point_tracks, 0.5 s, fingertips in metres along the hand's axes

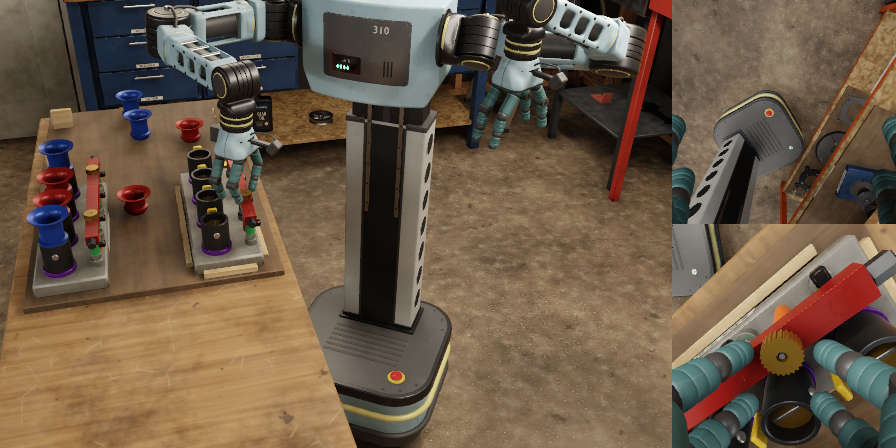R -190 -68 1431, -7 82 56, -41 49 -77, 34, tips 19 -25 131, 19 25 131, -19 25 131, -19 -24 131. L 309 -171 1323, -1 84 54, -77 34 -54, 112, tips 19 66 131, 19 -66 131, -19 -66 131, -19 66 131. Base. Camera 1702, 1 -84 -54
0: (235.6, 131.8, 1.364)
1: (243.3, 181.3, 1.452)
2: (228.8, 194.2, 1.410)
3 thumb: (0.019, -0.025, 0.131)
4 index: (0.019, 0.025, 0.131)
5 middle: (-0.019, 0.025, 0.131)
6 ring: (-0.019, -0.024, 0.131)
10: (519.1, 61.9, 1.258)
11: (484.7, 136.9, 1.287)
12: (532.9, 117.1, 1.358)
13 thumb: (0.019, 0.066, 0.131)
14 index: (0.019, -0.066, 0.131)
15 middle: (-0.019, -0.066, 0.131)
16 ring: (-0.019, 0.066, 0.131)
base: (0.000, 0.000, 0.000)

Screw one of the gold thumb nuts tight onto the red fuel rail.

0: (235.3, 133.8, 1.360)
1: (233.6, 188.2, 1.432)
2: (236.3, 194.6, 1.411)
3 thumb: (0.019, -0.018, 0.131)
4 index: (0.019, 0.019, 0.131)
5 middle: (-0.019, 0.019, 0.131)
6 ring: (-0.019, -0.019, 0.131)
10: (518.9, 61.8, 1.258)
11: (484.6, 136.9, 1.287)
12: (532.8, 117.0, 1.358)
